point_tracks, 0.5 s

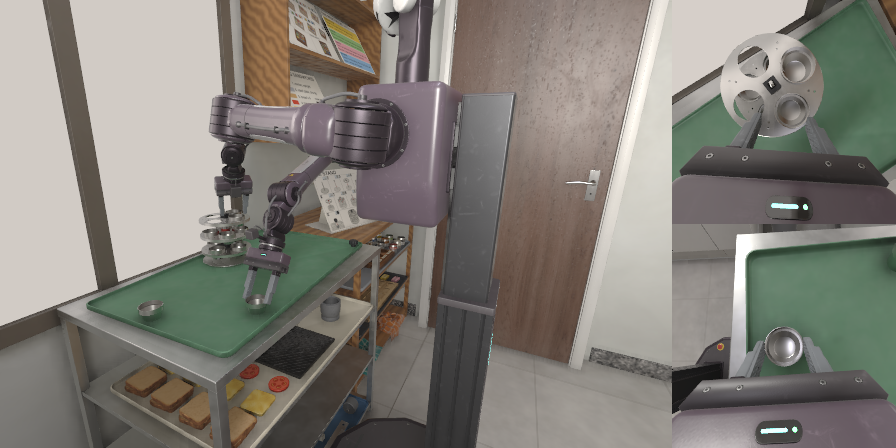R -202 187 884, -22 95 -24, -91 -12 39, 54. L -343 -45 1152, -17 82 55, 90 -11 43, 64. Base. Camera 464, 1 -96 -27
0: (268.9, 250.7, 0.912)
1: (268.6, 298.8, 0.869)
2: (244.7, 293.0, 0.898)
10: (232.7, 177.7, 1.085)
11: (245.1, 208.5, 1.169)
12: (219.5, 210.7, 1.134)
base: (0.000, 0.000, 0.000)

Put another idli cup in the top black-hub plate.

0: (268.4, 250.5, 0.909)
1: (267.2, 298.5, 0.868)
2: (244.9, 293.1, 0.895)
10: (213.0, 193.7, 0.971)
11: (224.4, 224.7, 1.063)
12: (195.4, 229.7, 1.010)
